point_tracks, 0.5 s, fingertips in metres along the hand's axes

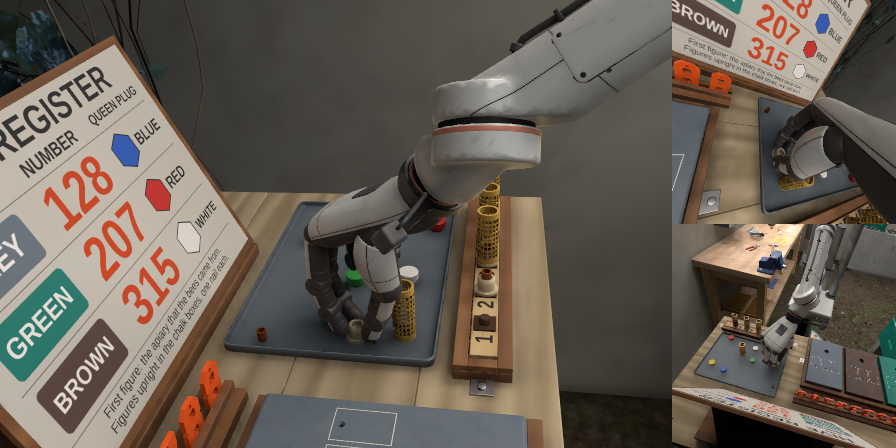R 25 108 754, 6 85 52, -75 -31 59, 12, tips 21 50 177, 34 83 178, 9 83 178, -14 57 94, -30 56 85. Camera 498, -9 -86 -50
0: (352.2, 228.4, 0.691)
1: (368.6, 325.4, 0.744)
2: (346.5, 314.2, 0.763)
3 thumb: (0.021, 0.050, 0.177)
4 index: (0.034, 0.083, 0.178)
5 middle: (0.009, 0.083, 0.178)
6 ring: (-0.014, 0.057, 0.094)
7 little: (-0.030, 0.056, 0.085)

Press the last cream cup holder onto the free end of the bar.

0: (352.2, 228.8, 0.691)
1: (364.4, 323.6, 0.748)
2: (350.6, 316.6, 0.760)
3 thumb: (0.025, 0.082, 0.165)
4 index: (0.031, 0.069, 0.173)
5 middle: (0.008, 0.069, 0.171)
6 ring: (-0.014, 0.057, 0.085)
7 little: (-0.029, 0.057, 0.078)
